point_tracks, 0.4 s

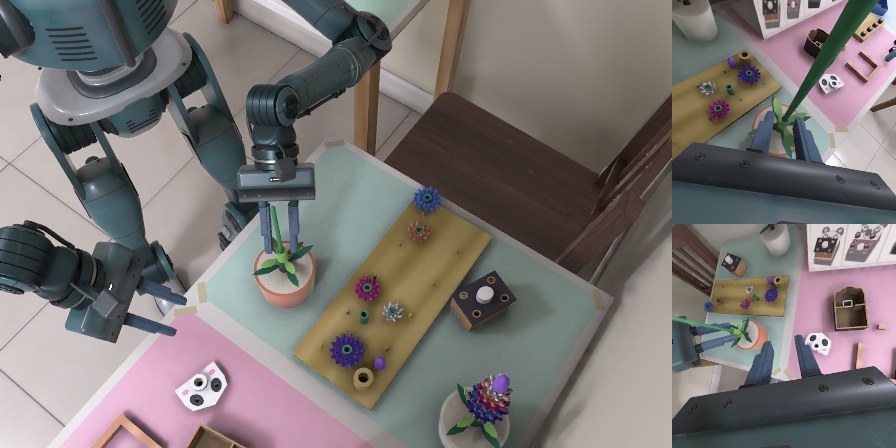R -215 117 872, 62 38 68, -27 93 -27, 30. L -83 31 1023, 4 96 29, -100 4 0, 27. Camera 1041, -2 -48 -88
0: (88.0, 284.0, 0.790)
1: (175.5, 294.7, 0.879)
2: (162.6, 332.1, 0.865)
10: (275.3, 165.7, 0.988)
11: (264.8, 243.7, 1.023)
12: (295.8, 242.5, 1.023)

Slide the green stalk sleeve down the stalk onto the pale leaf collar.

0: (88.0, 283.8, 0.790)
1: (175.5, 294.6, 0.879)
2: (162.5, 331.9, 0.865)
10: (294.9, 146.3, 0.992)
11: (283.3, 224.7, 1.027)
12: (314.2, 223.7, 1.027)
